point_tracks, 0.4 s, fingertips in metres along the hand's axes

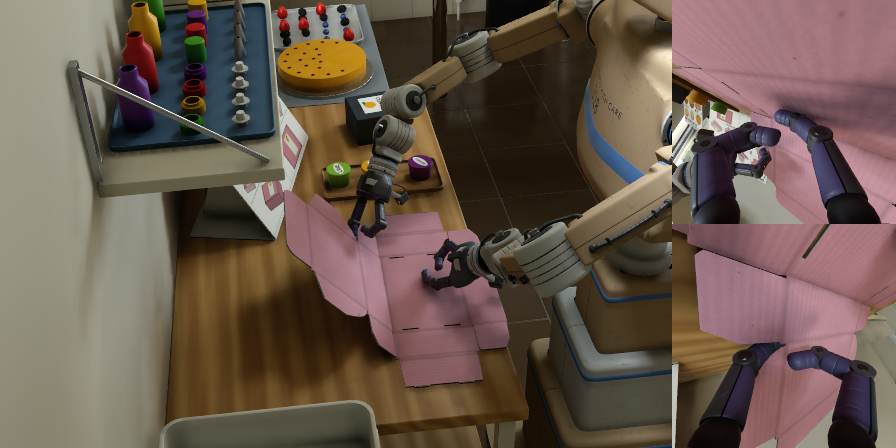R 41 38 1960, -33 94 -10, 55 11 -83, 0, tips 0 -1 147, 0 12 108. L 181 100 1927, -57 21 80, -29 86 -43, 0, tips 0 -3 145, 0 -12 108. Base. Camera 1237, -6 -81 -59
0: (374.7, 186.5, 1.972)
1: (352.5, 241.4, 1.968)
2: (358.1, 242.6, 1.951)
3 thumb: (0.000, -0.001, 0.147)
4 index: (0.000, 0.012, 0.108)
10: (466.8, 262.7, 1.832)
11: (424.8, 277.7, 1.923)
12: (427.3, 268.9, 1.932)
13 thumb: (0.000, -0.003, 0.145)
14 index: (0.000, -0.012, 0.108)
base: (0.000, 0.000, 0.000)

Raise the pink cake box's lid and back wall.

0: (413.0, 182.5, 1.973)
1: (379.7, 230.4, 1.954)
2: (386.3, 232.3, 1.939)
3 thumb: (0.000, 0.008, 0.142)
10: (467.5, 265.6, 1.837)
11: (425.6, 281.7, 1.928)
12: (428.7, 270.7, 1.938)
13 thumb: (0.000, 0.010, 0.151)
